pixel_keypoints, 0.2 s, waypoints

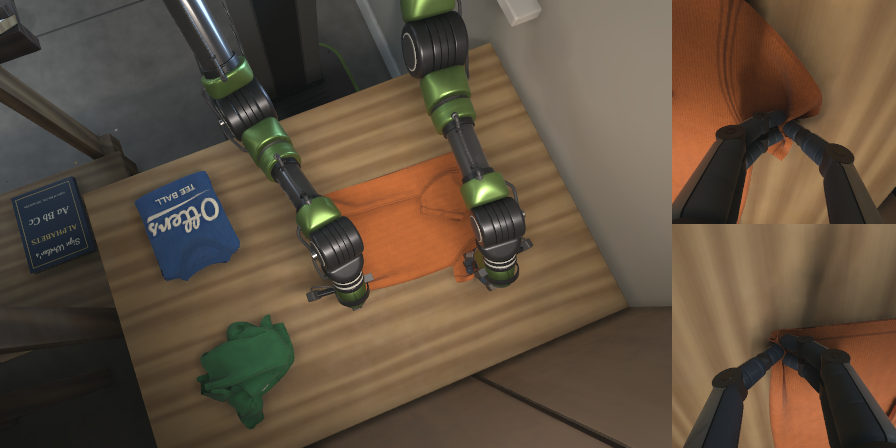R 28 141 944, 1 19 98, -37 -91 18, 0, tips 0 -9 147, 12 5 147, -12 5 148. L 311 103 951, 1 20 98, 46 87 -18, 0, tips 0 8 147, 12 -7 148, -12 -7 148. Base. Camera 973, 0 -19 -98

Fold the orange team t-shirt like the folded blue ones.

R513591506513603505509587506t500516493i500491495m500490495 L658561507641576506636560506t500488494i500508496m500508496 B500500500
